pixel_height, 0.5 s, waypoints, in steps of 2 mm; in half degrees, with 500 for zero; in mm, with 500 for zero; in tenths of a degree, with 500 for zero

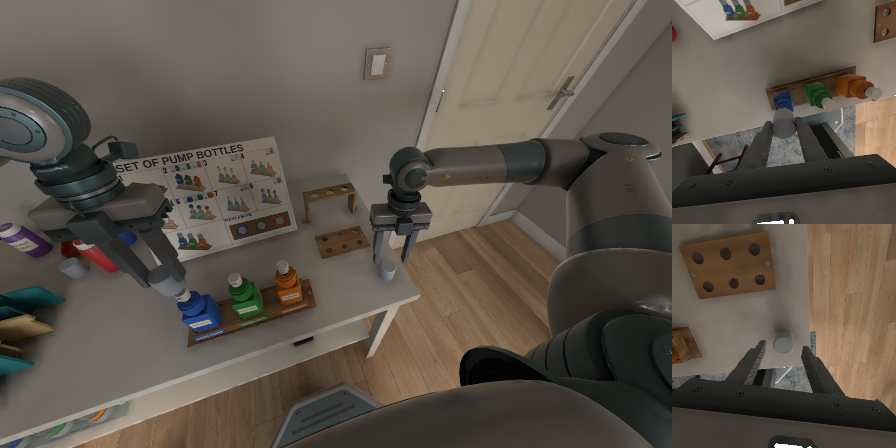R 150 508 340, 1 99 -14, 100 0 5, 67. L -305 357 200, 3 99 -14, 97 0 22, 42. Base. Camera 1383, 0 74 67, 100 -1 0

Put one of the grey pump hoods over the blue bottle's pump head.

R387267419 L171285499501500500496 B500500500
